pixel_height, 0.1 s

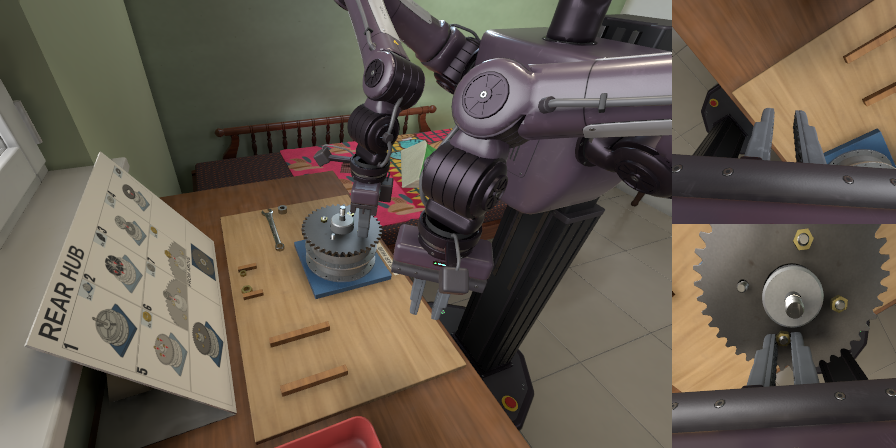R 66 423 534, 0 100 0, 19 0 98, 13. L 136 384 308, 0 100 0, -96 0 29, 19. Base. Camera 552, 1 61 79, 100 -2 0

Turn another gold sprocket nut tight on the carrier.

R362227129499554500493 L425306168 B500500500
